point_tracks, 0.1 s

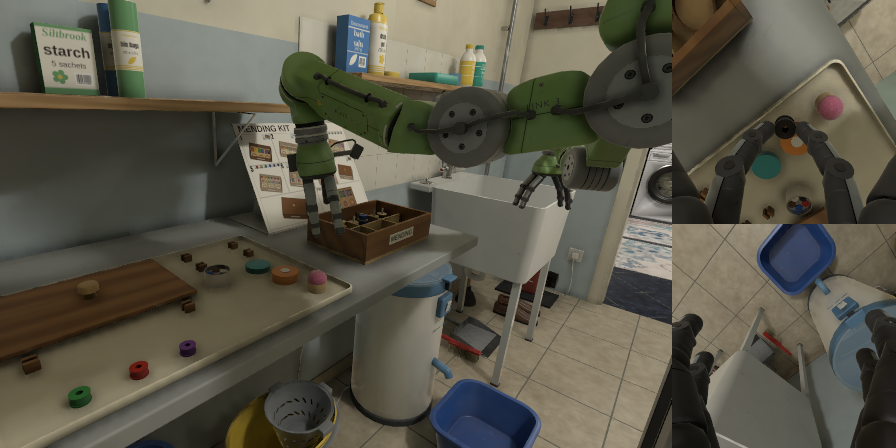R 639 -63 1176, -5 95 30, -100 -2 -9, 126, tips 18 -74 147, 18 74 147, -18 74 147, -18 -74 147. L -23 -5 724, 13 94 30, 13 29 -95, 126, tips 18 103 129, 18 -103 128, -18 -16 154, -18 19 154. Base. Camera 331, 5 -95 -31
0: (549.6, 164.0, 1.140)
1: (563.2, 203.3, 1.183)
2: (518.6, 202.0, 1.169)
3: (0.018, -0.074, 0.147)
4: (0.018, 0.074, 0.147)
5: (-0.018, 0.074, 0.147)
6: (-0.018, -0.074, 0.147)
10: (313.8, 157.6, 0.688)
11: (326.9, 232.2, 0.655)
12: (319.4, 210.5, 0.793)
13: (0.018, 0.103, 0.129)
14: (0.018, -0.103, 0.128)
15: (-0.018, -0.016, 0.154)
16: (-0.018, 0.019, 0.154)
base: (0.000, 0.000, 0.000)

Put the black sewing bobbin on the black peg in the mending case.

0: (549.6, 164.0, 1.140)
1: (563.2, 203.4, 1.183)
2: (518.6, 202.0, 1.170)
10: (328.6, 154.6, 0.733)
11: (344.2, 224.0, 0.704)
12: (329.8, 204.2, 0.840)
15: (-0.018, -0.014, 0.153)
16: (-0.018, 0.017, 0.154)
